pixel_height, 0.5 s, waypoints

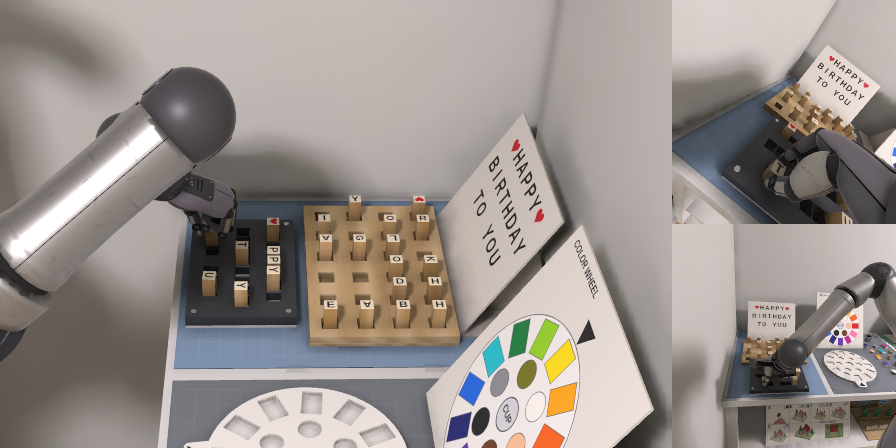R -127 889 1176, -2 97 24, 100 2 2, 5, tips 13 26 105, 13 51 106, 6 37 56, -8 35 50. Base. Camera 927, 2 60 80, 100 -4 0

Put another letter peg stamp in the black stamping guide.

R211219054500500500509t500494499i499507499m500500502r500500501 B500500500
